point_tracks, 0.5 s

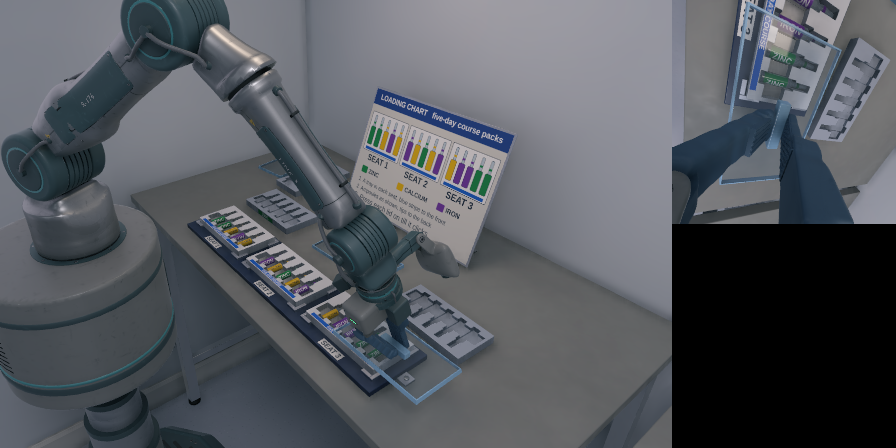R 103 196 907, 27 70 66, 73 -60 33, 13. Base. Camera 718, -1 -86 -52
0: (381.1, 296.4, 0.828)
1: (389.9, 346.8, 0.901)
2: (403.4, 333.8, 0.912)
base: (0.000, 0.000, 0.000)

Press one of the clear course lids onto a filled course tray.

0: (344.5, 265.9, 0.913)
1: (355.7, 313.1, 0.988)
2: (366.6, 303.2, 0.997)
